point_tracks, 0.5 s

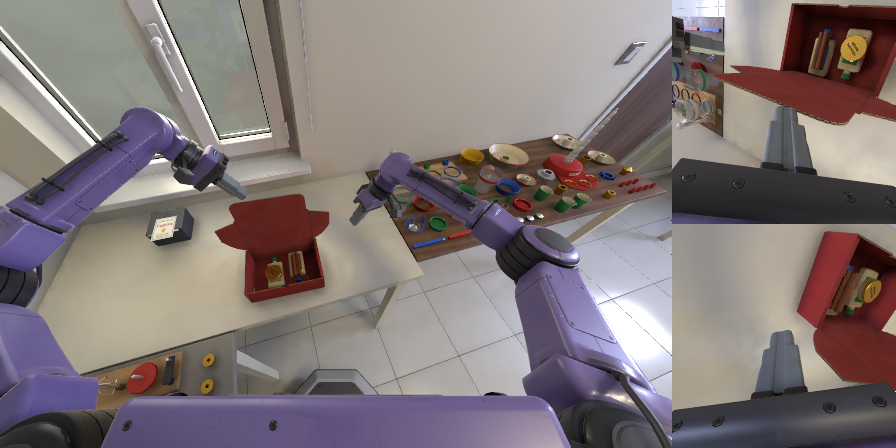R 60 -13 715, -46 62 64, -67 23 -71, 0. L -246 -81 583, 58 49 65, -80 50 33, 0. Base. Head 0 52. Camera 722, 0 -62 -78
0: (375.4, 192.4, 0.639)
1: (355.8, 218.3, 0.722)
2: (352.0, 219.7, 0.708)
10: (195.2, 161.0, 0.505)
11: (238.0, 194.0, 0.587)
12: (243.1, 189.8, 0.580)
base: (0.000, 0.000, 0.000)
head: (-0.001, 0.900)

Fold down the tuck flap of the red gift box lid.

0: (375.2, 192.4, 0.639)
1: (355.7, 218.3, 0.722)
2: (351.8, 219.7, 0.708)
10: (205.3, 174.3, 0.495)
11: (247.6, 205.8, 0.577)
12: (252.8, 201.6, 0.570)
head: (0.000, 0.900)
